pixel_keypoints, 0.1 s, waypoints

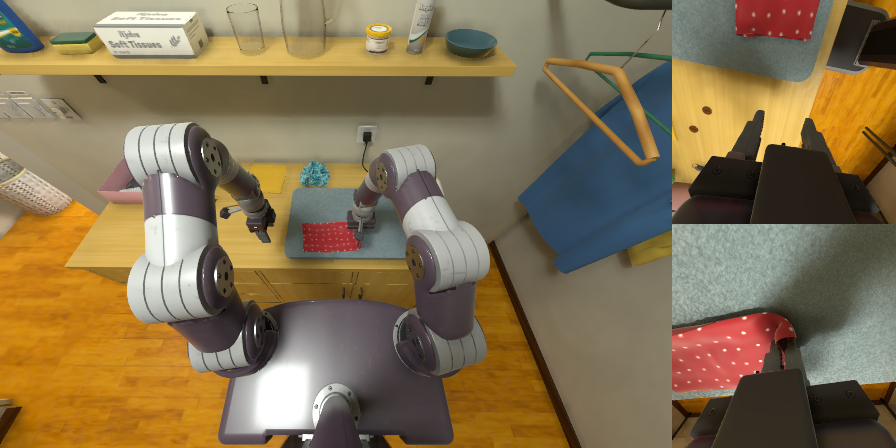R 85 36 871, -3 53 85, 100 -1 4, 10. L -234 26 765, 0 54 84, -1 84 -54, 54. Base. Head 0 57. Camera 1678, 0 -54 -84

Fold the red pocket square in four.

R522488503517513503521513503 L421479501 B501500500 E500499
